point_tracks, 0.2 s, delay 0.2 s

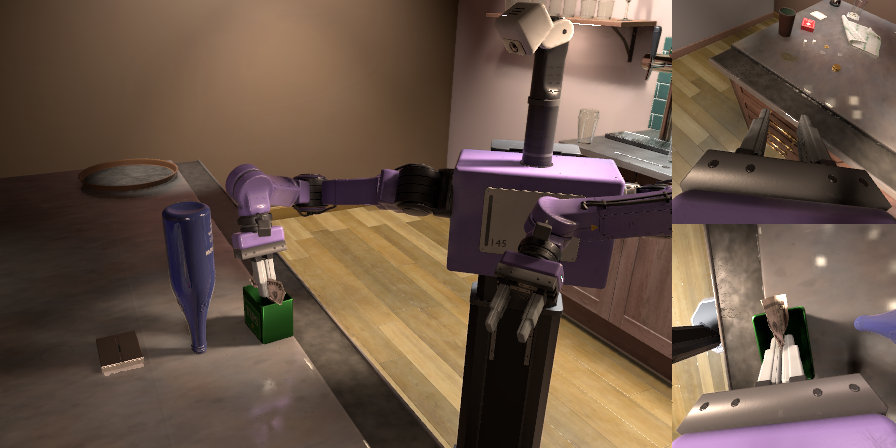R -139 132 1213, 15 98 10, -87 18 -46, 5. L 266 160 936, -48 78 -41, -81 -22 55, 40. Camera 663, 0 -93 -37
0: (256.0, 230.2, 1.200)
1: (271.8, 287.2, 1.219)
2: (260.1, 290.2, 1.207)
10: (533.4, 263.8, 0.985)
11: (488.1, 319.9, 0.953)
12: (525.3, 331.9, 0.920)

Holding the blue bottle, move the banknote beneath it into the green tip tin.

0: (258.6, 255.3, 1.215)
1: (274.2, 311.4, 1.233)
2: (262.6, 314.5, 1.221)
10: (533.5, 263.8, 0.985)
11: (488.2, 319.9, 0.953)
12: (525.3, 331.9, 0.920)
